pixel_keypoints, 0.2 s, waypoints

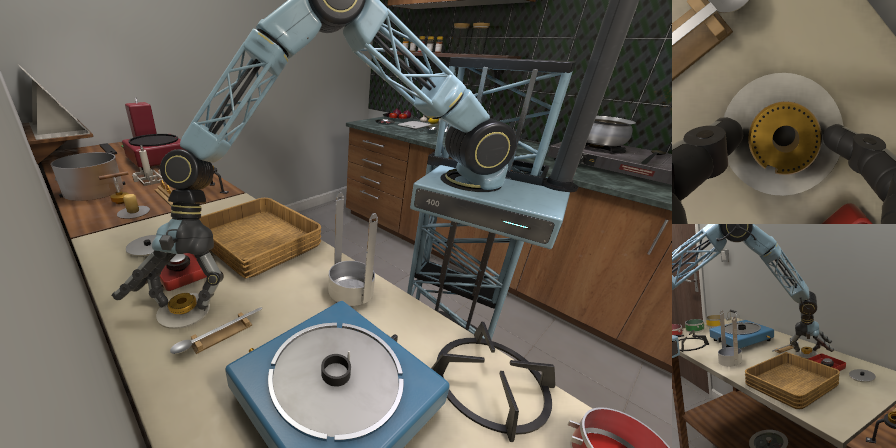R -335 162 742, -8 99 9, -100 -8 -1, 63, tips 0 -45 176, 30 120 161, 0 42 178, -30 121 160. Camera 534, 3 -88 -47

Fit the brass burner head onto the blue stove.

R349530502363612502331609502t500507500i500505496m500495500r500504497
